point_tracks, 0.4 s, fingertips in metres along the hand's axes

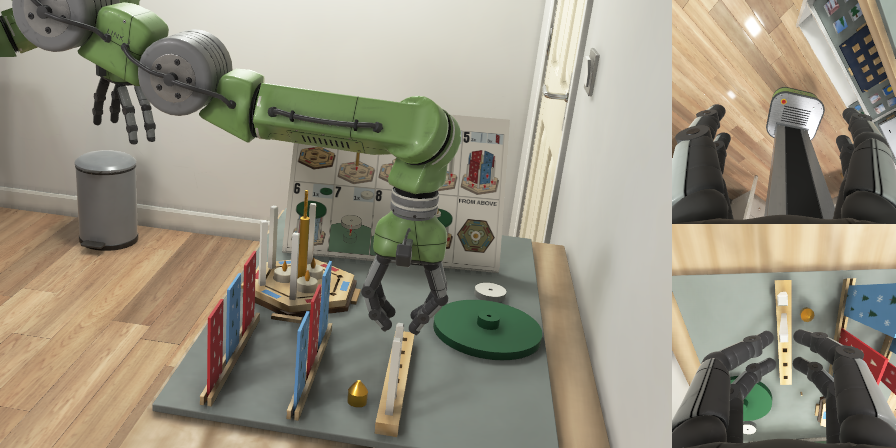R 88 123 1078, -7 93 37, -98 -12 14, 22, tips 18 -19 146, 18 19 147, -18 18 147, -18 -18 146. L -413 -189 1565, -7 93 37, 65 32 -68, 126, tips 18 74 147, 18 -74 147, -18 -74 147, -18 74 147. Base. Camera 657, 7 -93 -37
0: (410.1, 232.4, 1.034)
1: (416.6, 317.3, 1.075)
2: (385.7, 313.0, 1.081)
3 thumb: (0.018, -0.019, 0.146)
4 index: (0.018, 0.019, 0.147)
5 middle: (-0.018, 0.018, 0.147)
6 ring: (-0.018, -0.018, 0.146)
10: (120.5, 63.9, 1.520)
11: (140.9, 135.0, 1.515)
12: (105.1, 116.9, 1.615)
13 thumb: (0.018, 0.074, 0.147)
14 index: (0.018, -0.074, 0.147)
15 middle: (-0.018, -0.074, 0.147)
16 ring: (-0.018, 0.074, 0.147)
base: (0.000, 0.000, 0.000)

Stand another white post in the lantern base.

0: (409.6, 237.7, 1.037)
1: (412.6, 321.6, 1.079)
2: (388.5, 318.1, 1.084)
3 thumb: (0.018, -0.015, 0.147)
4 index: (0.018, 0.014, 0.147)
5 middle: (-0.018, 0.012, 0.147)
6 ring: (-0.018, -0.013, 0.146)
10: (120.3, 63.9, 1.520)
11: (140.7, 135.0, 1.515)
12: (105.0, 116.9, 1.615)
